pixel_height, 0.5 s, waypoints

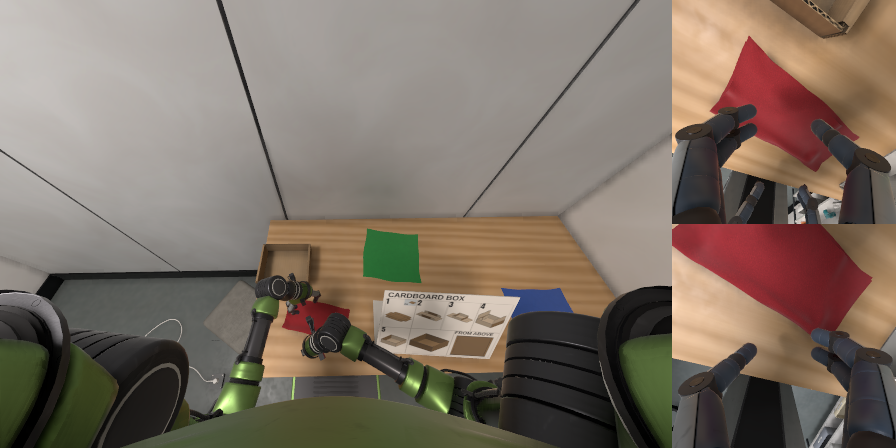R -52 895 99, 6 99 14, 89 -12 45, 60, tips 0 -39 146, 12 38 147, -12 38 147. L -118 895 230, 6 99 -8, 91 -2 41, 59, tips 0 39 145, 12 -38 147, -12 -37 146. Base. Camera 971, 0 83 56, 100 0 0

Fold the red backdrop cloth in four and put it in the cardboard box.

R313330053511560510501t500500500i500501500m500501500 L316303053487556504501t500500500i500499500m500500500 B500500500
